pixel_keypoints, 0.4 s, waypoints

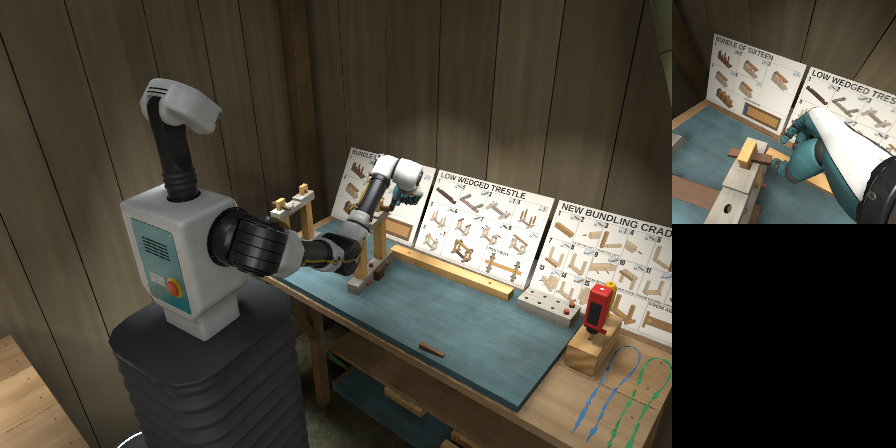R 191 -61 1590, -31 67 67, 58 -42 69, 15, tips 15 26 124, 15 68 126, 7 43 74, -10 40 66, -21 39 59. Base. Camera 960, -7 -88 -47

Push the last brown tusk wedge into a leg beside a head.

R572429501555472503559468498t500500500i500500500m500500500r500500499l500500500 B500500500
